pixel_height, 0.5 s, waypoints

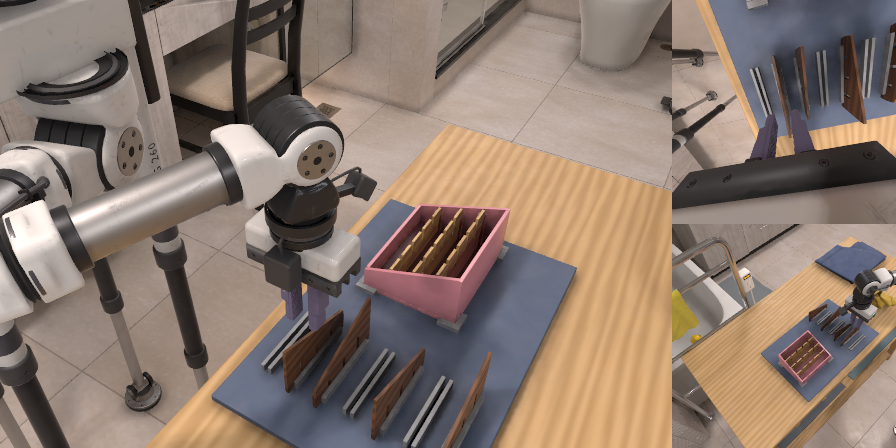R -34 531 478, 0 100 0, 85 0 -53, 20. Camera 640, 0 64 76, 100 0 0

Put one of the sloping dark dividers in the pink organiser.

R306340061500500500500
